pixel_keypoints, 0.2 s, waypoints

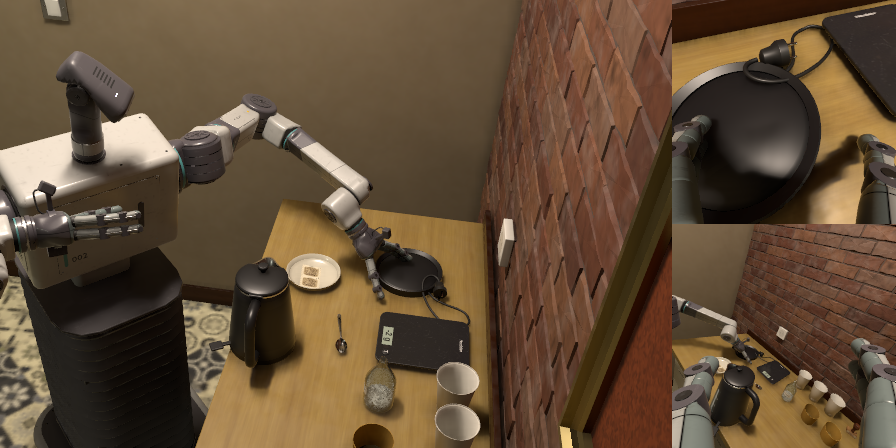R -374 -13 1298, 88 -18 45, 47 15 -87, 126, tips 0 -75 146, 12 74 147, -12 74 147. L 152 136 1941, 61 77 21, -46 56 -69, 126, tips 0 81 142, 12 -78 144, -12 -83 142. Camera 1286, 5 -80 -60

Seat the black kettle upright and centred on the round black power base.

R217507500279479500297497500 L509548470539617483540560487t500498501i500500500m500510504
